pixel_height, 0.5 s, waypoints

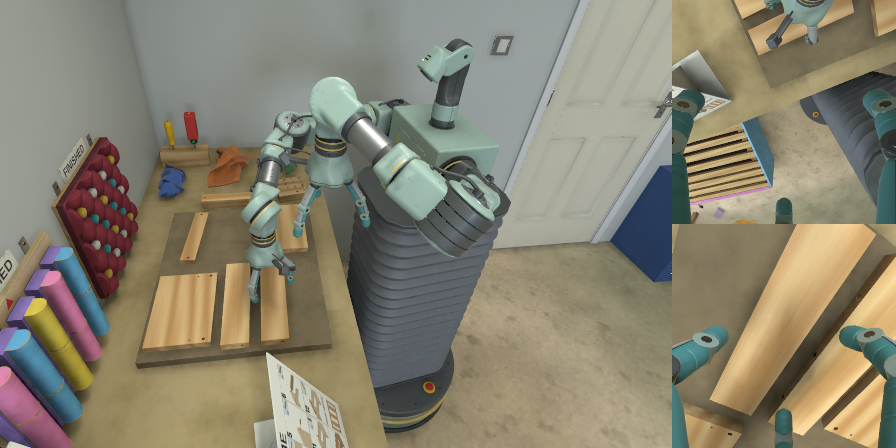R -139 791 721, 0 100 0, -99 0 -16, 107, tips 0 -62 147, 53 31 147, -54 31 147. L 11 495 647, 0 100 0, -29 0 96, 142, tips 0 82 147, 71 -41 147, -71 -41 147. Base. Camera 900, 4 63 78, 100 -6 0

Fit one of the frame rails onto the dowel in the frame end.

R267297042500500500501t500499500i500500500m500500500 L326213406 B500500500
